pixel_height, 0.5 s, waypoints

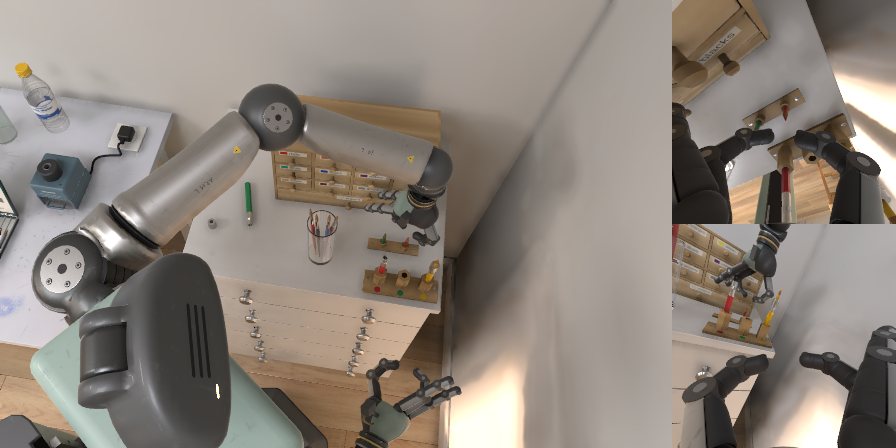R 194 1037 248, 45 -8 89, 75 -50 -43, 32, tips 0 -25 129, 23 99 132, 0 24 131, -23 101 131. L 216 1038 541, 1 100 0, 73 -1 -68, 20, tips 0 20 129, 23 -103 129, 0 -18 130, -23 -103 129. Base. Camera 1125, 5 88 47, 100 -5 0

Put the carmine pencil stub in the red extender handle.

R407364088500500500501t500500500i500505495m500501500r500503497 L405241034501499501499t500500500i500501500r500501500 B500500500
